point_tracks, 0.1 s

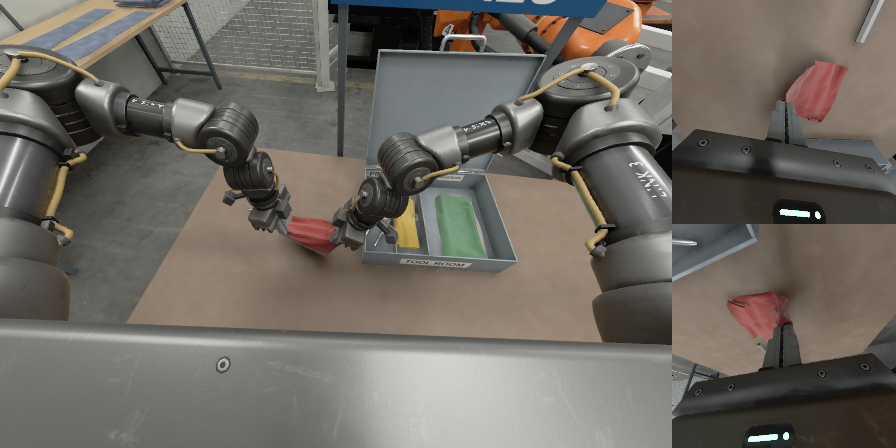R -1 38 600, -42 41 81, -18 84 -52, 2. L -142 13 616, 12 55 82, 28 -81 51, 2. Base. Head 2 58. Camera 1492, 0 -53 -85
0: (357.7, 217.5, 0.504)
1: (335.5, 233.7, 0.606)
2: (334.0, 241.0, 0.595)
10: (265.7, 199.4, 0.518)
11: (283.6, 224.6, 0.622)
12: (280.4, 231.3, 0.611)
base: (0.000, 0.000, 0.000)
head: (0.036, 1.013)

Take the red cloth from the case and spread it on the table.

0: (361.0, 204.3, 0.495)
1: (336.0, 222.6, 0.595)
2: (334.6, 229.2, 0.585)
10: (264.1, 186.0, 0.505)
11: (281.4, 213.9, 0.611)
12: (278.6, 220.0, 0.600)
head: (0.038, 1.013)
